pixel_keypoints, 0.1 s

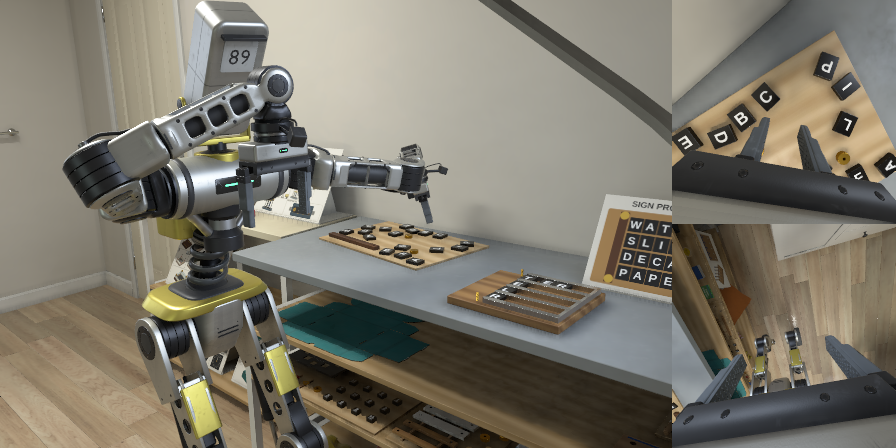R -98 -18 969, 4 97 24, -70 20 -68, 110. L 296 -20 1840, 30 93 20, -13 24 -96, 40. Base. Camera 519, -4 -97 -24

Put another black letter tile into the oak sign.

R437375500 L568434529584484535579479534 B500500500
